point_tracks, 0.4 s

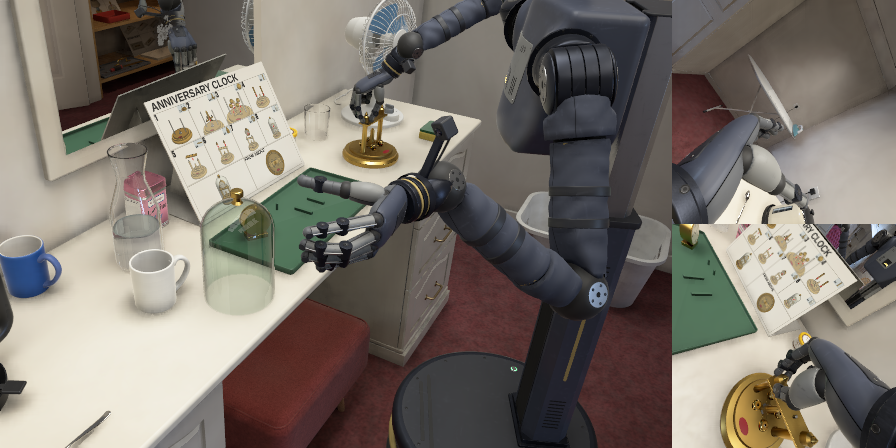R 84 -293 1749, -5 86 51, -100 -1 -9, 9, tips 15 35 124, 24 58 126, 6 58 125, -10 41 64, -21 39 58. L -32 -20 767, -98 -9 -18, -10 -59 80, 96, tips 15 12 123, 21 -106 124, 4 -106 125, -13 -107 122, -28 -104 102. Camera 762, 5 -86 -51
0: (369.0, 73.7, 1.689)
1: (370.7, 116.5, 1.751)
2: (360.4, 116.3, 1.748)
3: (0.015, 0.035, 0.124)
4: (0.024, 0.058, 0.126)
5: (0.006, 0.058, 0.125)
6: (-0.010, 0.041, 0.064)
7: (-0.021, 0.039, 0.058)
10: (403.9, 215.8, 0.789)
11: (305.7, 180.7, 0.813)
12: (311.7, 236.1, 0.721)
13: (0.015, 0.012, 0.123)
14: (0.021, -0.106, 0.124)
15: (0.004, -0.106, 0.125)
16: (-0.013, -0.107, 0.122)
17: (-0.028, -0.104, 0.102)

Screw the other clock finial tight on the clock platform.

0: (368.9, 73.8, 1.687)
1: (369.2, 117.0, 1.746)
2: (362.1, 116.0, 1.750)
3: (0.017, 0.046, 0.120)
4: (0.022, 0.052, 0.123)
5: (0.005, 0.052, 0.123)
6: (-0.010, 0.041, 0.060)
7: (-0.021, 0.039, 0.054)
10: (403.9, 215.7, 0.789)
11: (305.7, 180.6, 0.813)
12: (311.8, 236.0, 0.721)
